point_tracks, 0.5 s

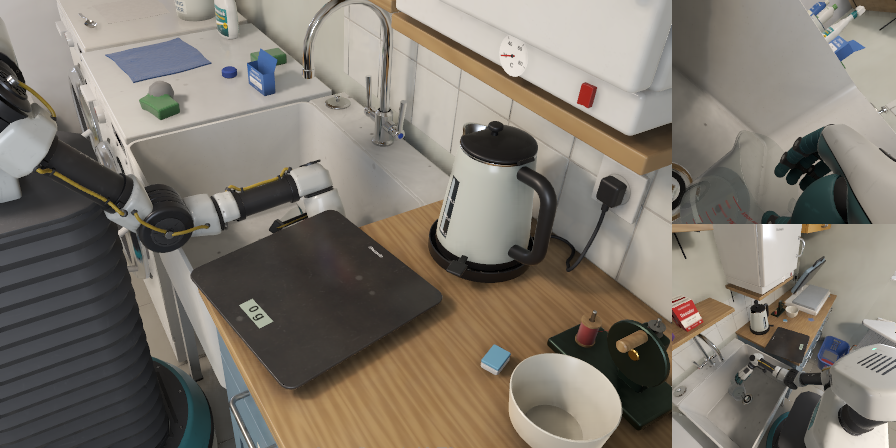R -57 -3 1445, 9 52 85, -37 -78 51, 34, tips 15 22 124, 21 71 125, 4 72 125, -12 72 121, -27 74 109. Camera 1605, 0 -79 -61
0: (304.0, 192.8, 1.343)
1: (314.8, 230.8, 1.431)
2: (306.6, 212.6, 1.459)
3: (0.015, 0.022, 0.124)
4: (0.021, 0.071, 0.125)
5: (0.004, 0.072, 0.125)
6: (-0.012, 0.072, 0.121)
7: (-0.027, 0.074, 0.109)

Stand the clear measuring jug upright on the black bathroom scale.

0: (304.9, 212.4, 1.374)
1: (314.7, 248.7, 1.462)
2: (306.9, 230.6, 1.490)
4: (0.021, 0.071, 0.126)
5: (0.004, 0.071, 0.125)
6: (-0.012, 0.072, 0.122)
